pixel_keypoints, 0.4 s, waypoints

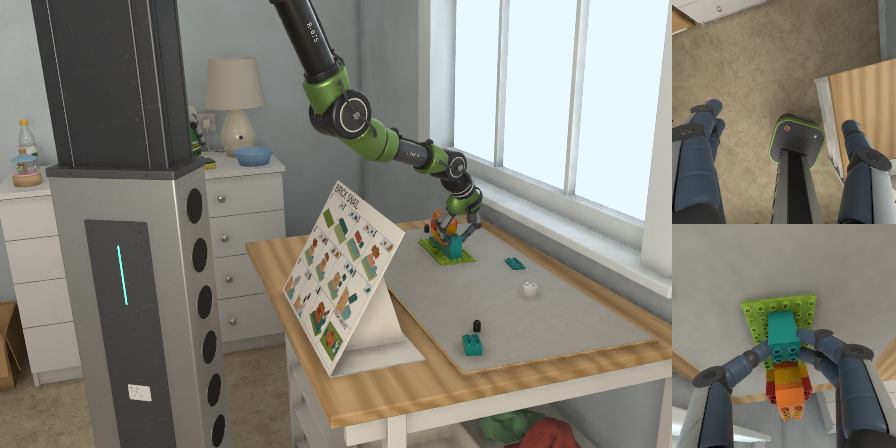R 313 36 1709, -10 81 58, -98 4 -21, 25, tips 0 -21 143, 12 21 146, -12 21 145. L -439 -230 1778, -1 87 49, 100 4 -5, 126, tips 0 75 145, 12 -74 147, -12 -74 147. Base. Camera 634, -4 -95 -30

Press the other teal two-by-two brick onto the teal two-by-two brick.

R627459500626515500607516499t500496500i500504500m500504500 L335310501366374500314372500 B500500500
